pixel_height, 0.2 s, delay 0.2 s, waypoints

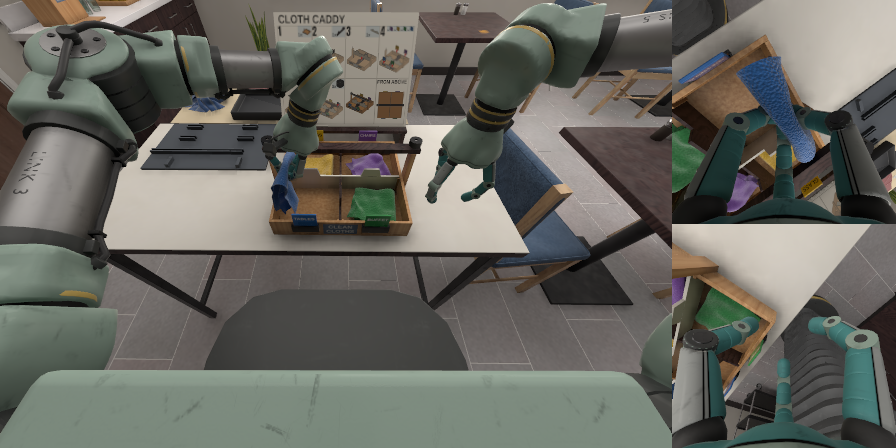R 232 345 338, -1 100 0, 8 0 -100, 64, tips 0 -41 147, 34 20 147, -35 20 147. L -119 379 427, -35 94 0, -94 -35 0, 1, tips 0 13 145, 5 -3 142, -5 -3 142. Base. Head 0 54. Camera 525, 0 81 58, 100 0 0

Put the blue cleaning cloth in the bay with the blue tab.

R446188180500501500501t500501500i500500500m501500500 L285178124500500503504t500484490i483510487m517510488 B500500500 E504499
